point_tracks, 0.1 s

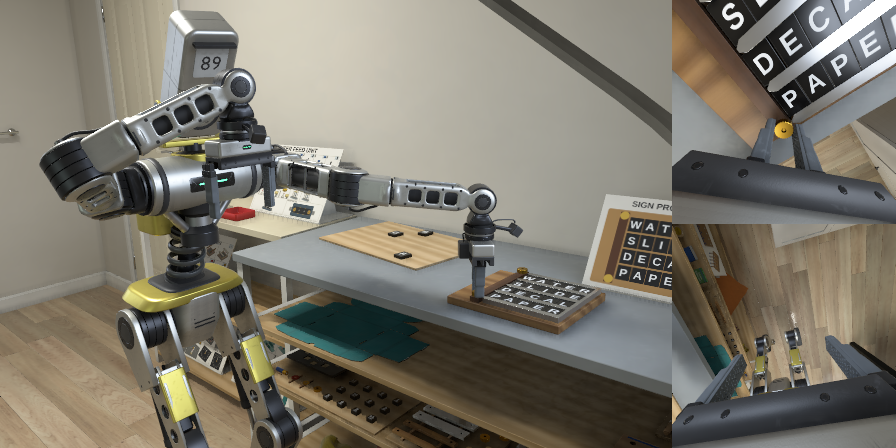R -167 -33 1038, 4 97 24, -70 20 -69, 110. L 322 148 1306, 4 97 24, -7 24 -97, 25. Base. Camera 519, -4 -97 -24
0: (237.0, 137.7, 1.010)
1: (270.3, 198.6, 1.083)
2: (211.7, 211.2, 0.994)
10: (478.3, 237.2, 1.277)
11: (478.7, 291.8, 1.284)
12: (475.3, 284.8, 1.328)
base: (0.000, 0.000, 0.000)

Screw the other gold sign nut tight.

0: (236.9, 137.7, 1.009)
1: (270.1, 198.6, 1.083)
2: (211.6, 211.3, 0.994)
10: (478.2, 237.2, 1.277)
11: (475.5, 290.7, 1.291)
12: (478.3, 285.9, 1.320)
